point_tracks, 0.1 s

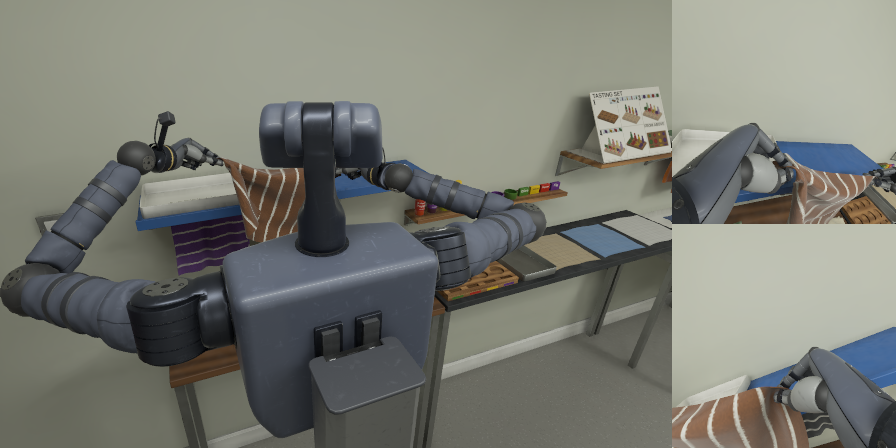R -13 -150 1182, -90 25 35, 9 -69 72, 0, tips 15 41 126, 16 54 126, 6 45 63, -10 43 56, -22 42 51. L -302 -162 1053, 76 25 60, 37 59 -72, 0, tips 14 -41 124, 17 -52 126, 6 -45 63, -11 -43 56, -22 -42 51. Base. Camera 1816, -1 -89 -45
0: (369.6, 157.8, 1.140)
1: (330.2, 172.6, 1.174)
2: (330.9, 168.4, 1.189)
3: (0.015, 0.041, 0.126)
4: (0.016, 0.054, 0.126)
5: (0.006, 0.045, 0.063)
6: (-0.010, 0.043, 0.056)
7: (-0.022, 0.042, 0.051)
10: (169.8, 142.3, 0.981)
11: (217.4, 161.5, 1.046)
12: (216.1, 157.8, 1.060)
13: (0.014, -0.041, 0.124)
14: (0.017, -0.052, 0.126)
15: (0.006, -0.045, 0.063)
16: (-0.011, -0.043, 0.056)
17: (-0.022, -0.042, 0.051)
base: (0.000, 0.000, 0.000)

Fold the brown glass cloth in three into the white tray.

0: (374.5, 150.1, 1.134)
1: (335.6, 166.5, 1.173)
2: (336.2, 162.3, 1.187)
3: (0.016, 0.055, 0.121)
4: (0.018, 0.040, 0.122)
6: (-0.011, 0.043, 0.055)
7: (-0.021, 0.041, 0.051)
10: (176.2, 152.4, 0.994)
11: (222.8, 170.5, 1.060)
12: (221.3, 166.6, 1.074)
13: (0.016, -0.051, 0.122)
14: (0.018, -0.041, 0.122)
17: (-0.021, -0.042, 0.051)
base: (0.000, 0.000, -0.001)
